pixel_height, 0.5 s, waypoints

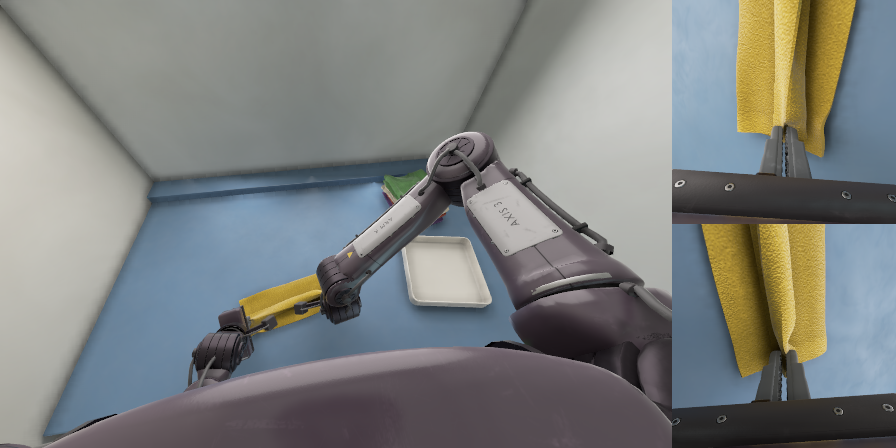R -20 660 239, -16 88 45, -30 -48 83, 5. L -247 659 150, -16 87 46, 29 48 -82, 3. Base. Camera 690, 0 80 59, 100 0 0

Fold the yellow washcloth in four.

R325281055495501498501 L241312058493500498502 B500500500
